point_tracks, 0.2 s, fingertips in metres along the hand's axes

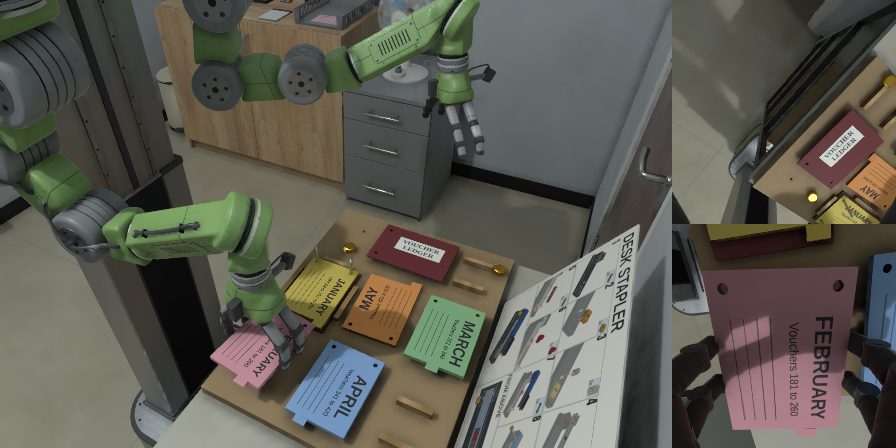R -122 195 831, 2 77 64, 83 35 -45, 100, tips 18 -59 147, 18 57 147, -18 57 147, -18 -59 147. L 245 -185 1056, 12 80 60, 20 57 -80, 126, tips 18 102 127, 18 -102 128, -18 -102 128, -18 102 128. Base. Camera 1619, -3 -76 -64
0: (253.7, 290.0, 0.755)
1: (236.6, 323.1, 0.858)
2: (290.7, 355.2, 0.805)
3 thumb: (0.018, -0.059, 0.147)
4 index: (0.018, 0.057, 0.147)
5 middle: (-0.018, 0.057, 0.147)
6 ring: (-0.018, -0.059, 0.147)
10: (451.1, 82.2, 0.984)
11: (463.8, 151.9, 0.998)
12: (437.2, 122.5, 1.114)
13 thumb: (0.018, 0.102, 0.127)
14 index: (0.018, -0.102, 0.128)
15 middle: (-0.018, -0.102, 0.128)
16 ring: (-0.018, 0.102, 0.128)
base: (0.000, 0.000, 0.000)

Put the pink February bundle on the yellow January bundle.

0: (256.5, 286.2, 0.758)
1: (242.0, 321.0, 0.858)
2: (289.6, 348.7, 0.813)
3 thumb: (0.018, -0.046, 0.148)
4 index: (0.018, 0.035, 0.148)
5 middle: (-0.018, 0.034, 0.147)
6 ring: (-0.018, -0.034, 0.147)
10: (451.0, 82.2, 0.984)
11: (463.8, 151.8, 0.998)
12: (437.2, 122.5, 1.114)
14 index: (0.018, -0.102, 0.129)
15 middle: (-0.018, -0.102, 0.129)
16 ring: (-0.018, 0.102, 0.129)
